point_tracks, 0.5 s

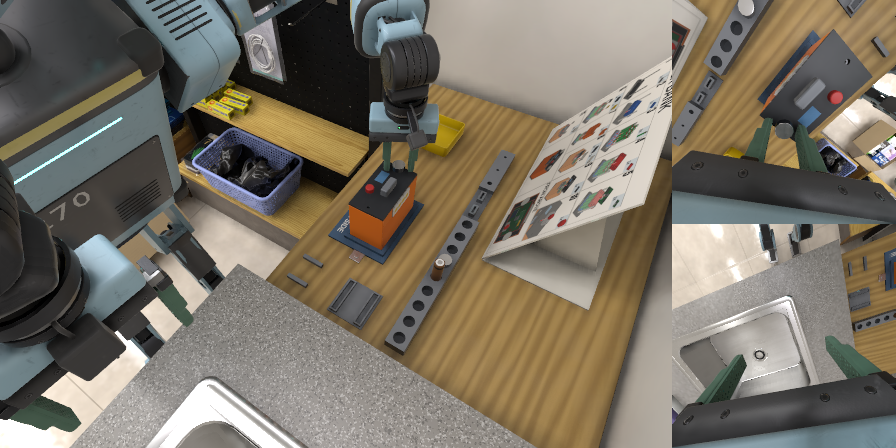R -188 123 375, 6 59 80, 65 -63 42, 110. L 118 -113 781, 5 59 81, -99 -6 10, 33. Base. Camera 692, -6 -59 -80
0: (41.7, 301.1, 0.279)
1: (57.4, 420.7, 0.348)
2: (183.3, 308.5, 0.402)
10: (403.3, 110.4, 0.685)
11: (383.8, 161.7, 0.784)
12: (412.5, 162.9, 0.779)
base: (0.000, 0.000, 0.000)

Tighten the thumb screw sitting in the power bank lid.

0: (41.4, 301.0, 0.279)
1: (57.2, 420.7, 0.348)
2: (183.1, 308.5, 0.402)
10: (403.3, 110.4, 0.685)
11: (389.5, 162.5, 0.782)
12: (406.8, 162.2, 0.780)
